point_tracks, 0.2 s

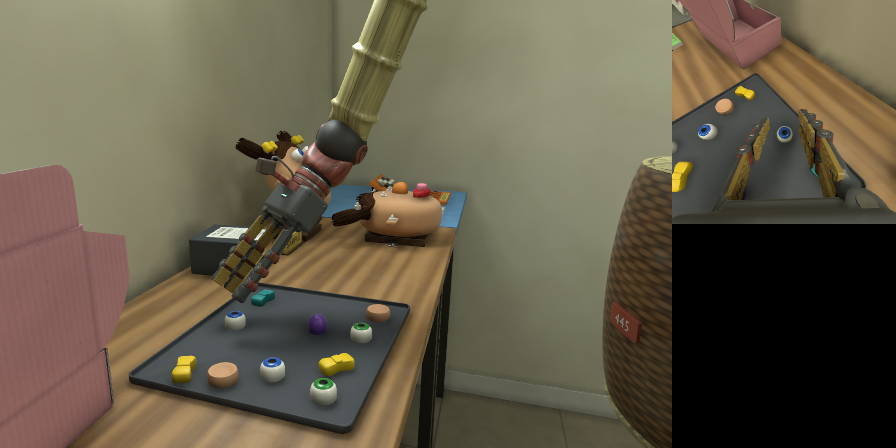R -152 90 760, -58 80 -16, -54 -23 81, 48. Camera 360, 0 -97 -26
0: (283.1, 219.2, 0.780)
1: (245.1, 288.6, 0.733)
2: (228.5, 274.3, 0.788)

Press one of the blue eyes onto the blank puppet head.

0: (283.1, 219.3, 0.780)
1: (245.1, 288.7, 0.733)
2: (228.6, 274.4, 0.789)
